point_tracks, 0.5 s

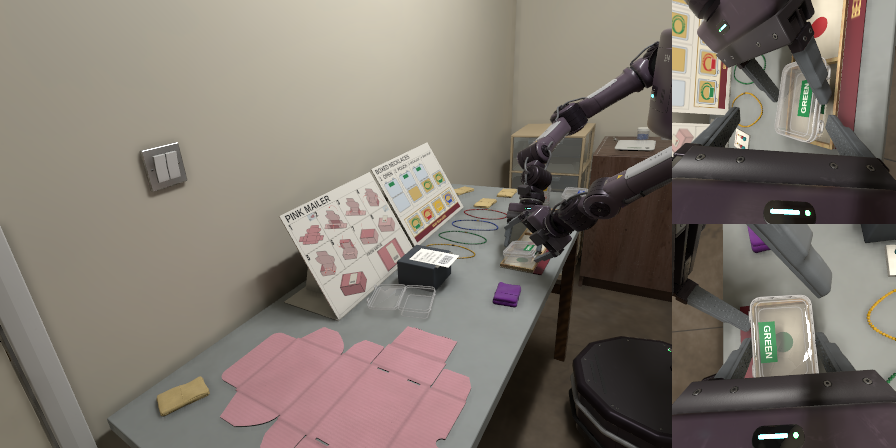R 547 63 1215, -25 96 -12, -79 -13 60, 78. L 530 51 1168, -20 36 91, 64 76 -16, 110. Base. Camera 605, -11 -93 -36
0: (529.5, 205.2, 1.229)
1: (539.8, 247.1, 1.186)
2: (504.5, 241.8, 1.245)
10: (552.1, 226.0, 1.059)
11: (539.6, 258.8, 1.158)
12: (507.0, 223.6, 1.178)
base: (0.000, 0.000, 0.000)

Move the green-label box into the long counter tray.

0: (533.3, 207.9, 1.218)
1: (540.4, 251.0, 1.187)
2: (507.3, 244.0, 1.239)
10: (551.5, 226.7, 1.059)
11: (538.7, 259.3, 1.159)
12: (506.4, 224.0, 1.179)
